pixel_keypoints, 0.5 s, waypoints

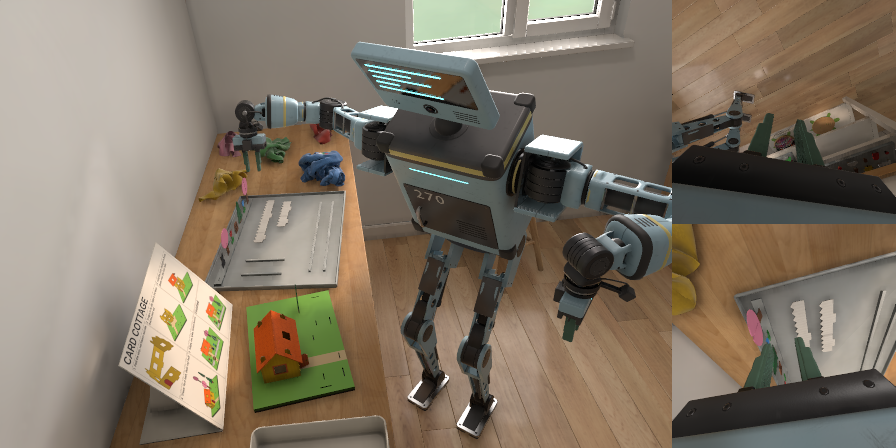R -303 -206 1892, 8 92 38, 99 -4 -11, 31. L 518 233 1133, 10 82 56, -60 50 -62, 30. Base. Camera 1036, -10 -82 -57

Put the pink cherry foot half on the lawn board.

R401382514400430514413429515 L741596500729667500736646500 B500500500
